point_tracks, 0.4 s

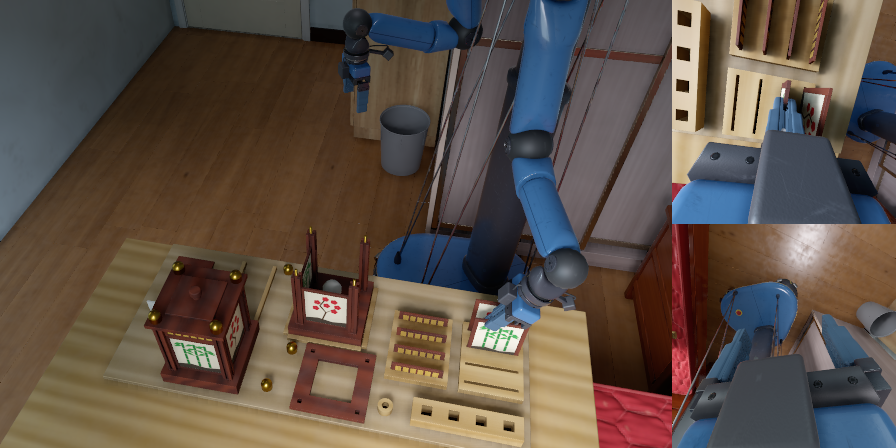R 54 -357 1662, 0 69 72, -34 -68 65, 94. L 332 208 1243, -41 56 72, 20 -71 68, 4. Base. Camera 1940, 0 -69 -72
0: (355.3, 58.9, 1.576)
1: (361.4, 108.0, 1.625)
2: (347.0, 86.1, 1.699)
10: (528.9, 294.1, 1.157)
11: (492.3, 316.6, 1.251)
12: (492.0, 325.9, 1.235)
base: (0.000, 0.000, 0.000)

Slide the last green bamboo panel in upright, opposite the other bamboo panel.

0: (355.3, 59.0, 1.576)
1: (361.4, 108.0, 1.626)
2: (347.0, 86.1, 1.700)
10: (528.9, 277.6, 1.123)
11: (491.0, 304.0, 1.214)
12: (491.4, 311.9, 1.200)
